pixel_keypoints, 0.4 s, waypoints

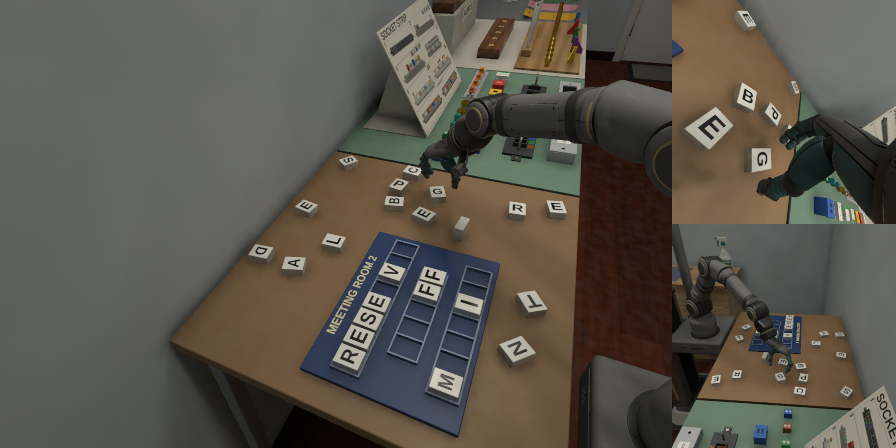R 224 -97 854, 27 62 73, -67 -43 61, 55, tips 13 5 104, 18 73 105, 4 73 105. Base. Camera 556, -6 -76 -65

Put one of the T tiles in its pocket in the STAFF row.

R589371526620449484611417504t500500500i500500500m500500500 B500500500
